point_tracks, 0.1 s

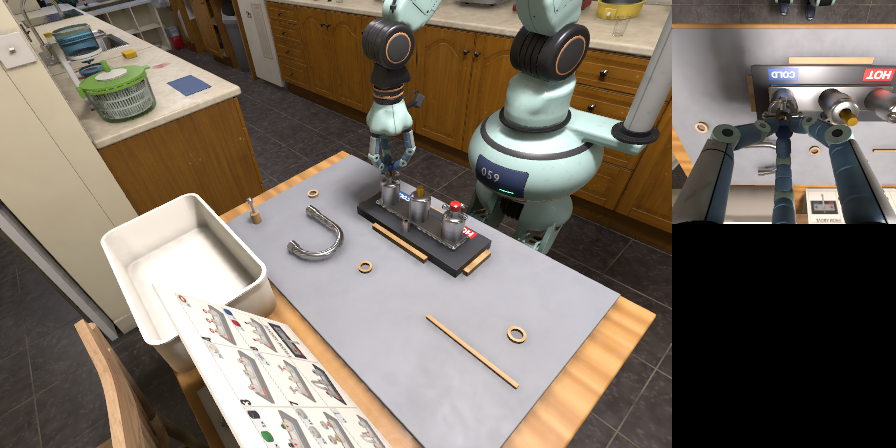R 121 -136 817, 11 74 66, 16 64 -75, 15, tips 0 -16 146, 14 7 146, -13 7 146. Base. Camera 1472, -12 -74 -66
0: (387.9, 111.8, 0.738)
1: (386.6, 158.4, 0.830)
2: (390.8, 166.4, 0.804)
3: (0.000, -0.016, 0.146)
4: (0.014, 0.007, 0.146)
5: (-0.013, 0.007, 0.146)
base: (0.000, 0.000, 0.000)

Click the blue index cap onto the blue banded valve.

0: (387.8, 113.4, 0.741)
1: (387.5, 161.3, 0.828)
2: (389.9, 166.0, 0.812)
3: (0.000, -0.006, 0.142)
4: (0.003, 0.001, 0.140)
5: (-0.001, 0.001, 0.140)
